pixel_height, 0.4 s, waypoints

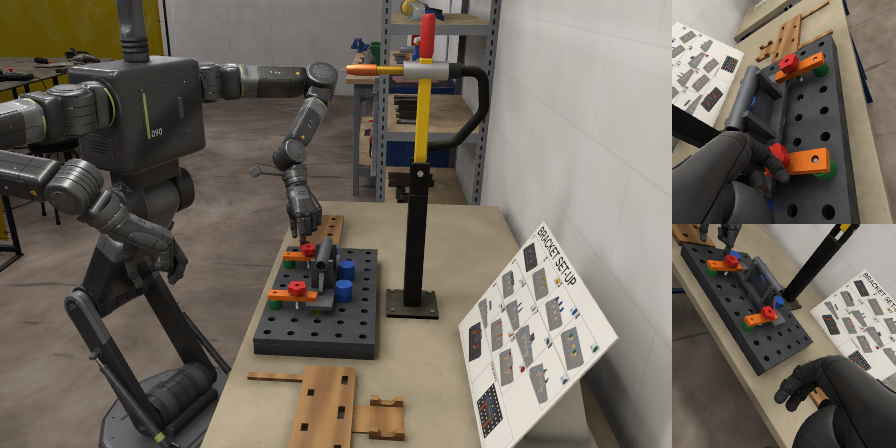R -332 498 929, 0 100 0, 93 0 36, 42, tips 15 18 124, 24 75 125, 6 75 125, -10 40 66, -22 39 59. L -94 611 1358, 0 100 0, -40 -1 91, 33, tips 15 -11 124, 17 -75 125, 6 -44 74, -10 -40 66, -21 -39 60. Base. Camera 670, 0 39 92, 100 0 0

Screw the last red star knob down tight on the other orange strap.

R155277172500500499500t500500500m500500500r500500500l500500500 L307238059500499500504t500500500i496491500m500500500r500500500l500500500 B500500500
